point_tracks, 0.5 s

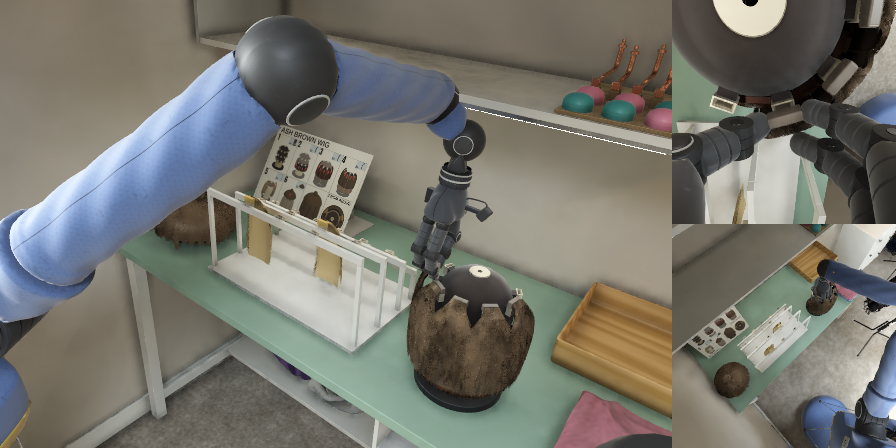R 202 80 1080, -13 89 44, -64 27 -72, 20, tips 0 -23 176, 15 23 178, -15 16 176. Base. Camera 850, 5 -88 -47
0: (446.0, 209.6, 1.027)
1: (437.8, 258.9, 1.094)
2: (428.1, 265.1, 1.065)
3: (0.000, -0.023, 0.176)
4: (0.015, 0.023, 0.178)
5: (-0.015, 0.016, 0.176)
base: (0.000, 0.000, 0.000)

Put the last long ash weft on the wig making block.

0: (444.9, 214.3, 1.032)
1: (436.5, 263.3, 1.098)
2: (427.6, 269.1, 1.072)
3: (0.000, -0.022, 0.176)
4: (0.015, 0.022, 0.178)
5: (-0.015, 0.017, 0.176)
